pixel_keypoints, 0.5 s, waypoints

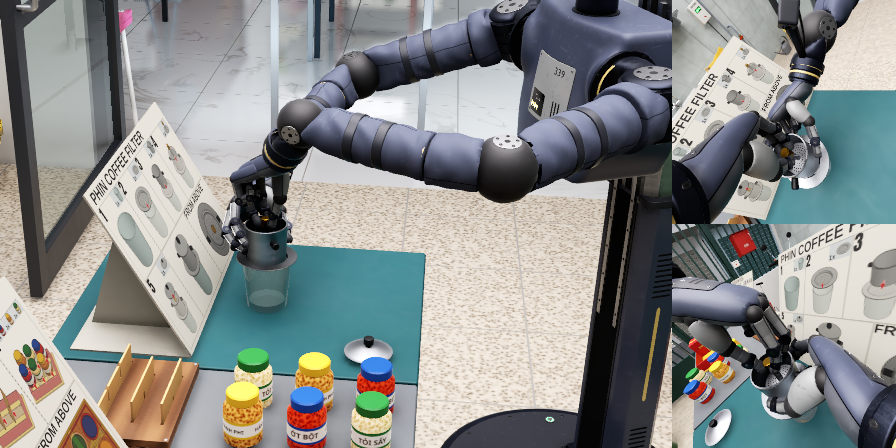R -116 26 1840, 35 78 -51, -91 16 -38, 60, tips 15 10 125, 23 85 125, 6 84 125, -10 43 56, -22 42 51. L -113 -7 1818, -1 91 41, 68 30 -66, 6, tips 16 -35 124, 24 -56 125, 6 -57 124, -10 -43 56, -22 -42 51. Base. Camera 929, 2 -90 -43

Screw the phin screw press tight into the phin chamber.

R406439500447517499410526502t501537491i499482498m500480496r500500500l501499501 L429389500430495500429488500t500497499i500501500m500501500r500500500l501501500 B500500500
